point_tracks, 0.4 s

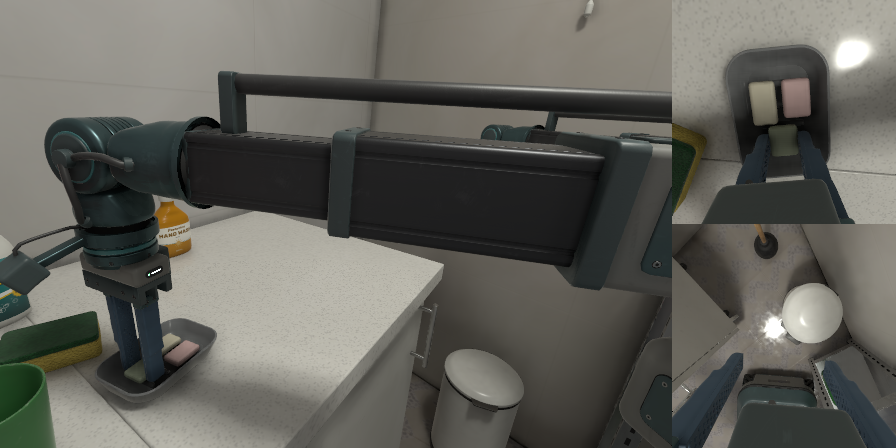R 410 -2 948, -6 94 33, 98 -1 20, 80. L -223 160 383, -6 94 33, 92 18 -35, 27. Camera 1187, 6 -94 -33
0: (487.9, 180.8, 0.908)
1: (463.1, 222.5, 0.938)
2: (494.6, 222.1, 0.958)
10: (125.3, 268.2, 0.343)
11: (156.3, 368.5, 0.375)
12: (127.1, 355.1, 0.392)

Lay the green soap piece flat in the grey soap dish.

0: (487.9, 181.5, 0.909)
1: (463.1, 223.1, 0.939)
2: (494.5, 222.7, 0.959)
10: (125.5, 269.4, 0.344)
11: (154.4, 368.7, 0.376)
12: (128.7, 357.0, 0.391)
